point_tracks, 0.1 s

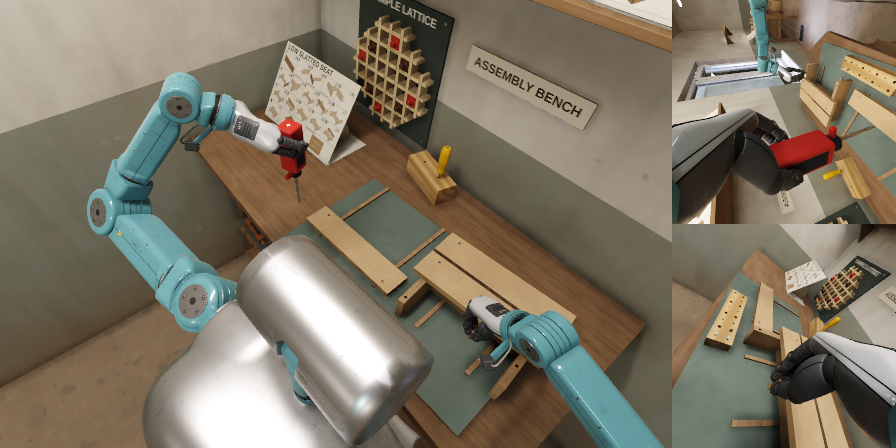R 290 227 821, 0 64 77, -22 -75 62, 0, tips 15 39 125, 24 53 126, 6 53 125. L -94 -168 803, 50 -8 86, -77 -49 41, 36, tips 15 -21 124, 24 -72 126, 6 -71 125. Base. Camera 959, 0 -64 -77
0: (490.3, 303.8, 0.729)
1: (475.0, 335.5, 0.815)
2: (470.8, 326.7, 0.827)
3: (0.015, 0.039, 0.125)
4: (0.024, 0.053, 0.126)
5: (0.006, 0.053, 0.125)
10: (248.9, 134.4, 0.700)
11: (279.6, 136.0, 0.815)
12: (299.3, 146.9, 0.792)
13: (0.015, -0.021, 0.124)
14: (0.024, -0.072, 0.126)
15: (0.006, -0.071, 0.125)
base: (0.000, 0.000, 0.000)

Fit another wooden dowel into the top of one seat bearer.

0: (522.8, 315.0, 0.720)
1: (503.7, 346.0, 0.806)
2: (499.1, 336.9, 0.818)
3: (0.015, 0.040, 0.124)
4: (0.024, 0.052, 0.125)
5: (0.006, 0.052, 0.125)
10: (248.8, 134.3, 0.699)
11: (282.1, 137.4, 0.811)
12: (296.3, 145.3, 0.794)
13: (0.020, -0.057, 0.111)
14: (0.021, -0.052, 0.120)
15: (0.006, -0.053, 0.118)
